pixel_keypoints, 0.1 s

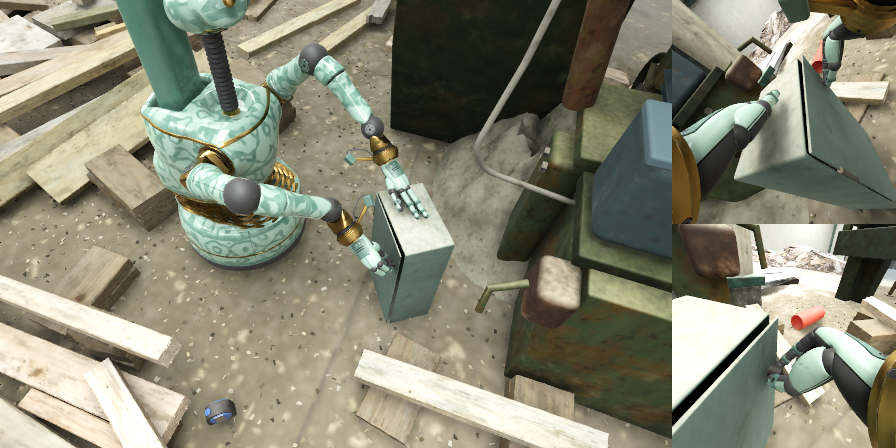R 128 98 963, 64 35 68, 21 77 -60, 5, tips 13 25 104, 13 48 105, 5 37 60. L 155 -50 1025, 11 70 71, -60 -52 61, 25, tips 46 -87 62, 22 -120 83, 4 -130 85. Camera 1131, -1 -61 -80

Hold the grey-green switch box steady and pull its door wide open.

R517535503547556497549565502t502517494i503485494m500500498 L559415502555465501564476507t501500500i501500497m499502502
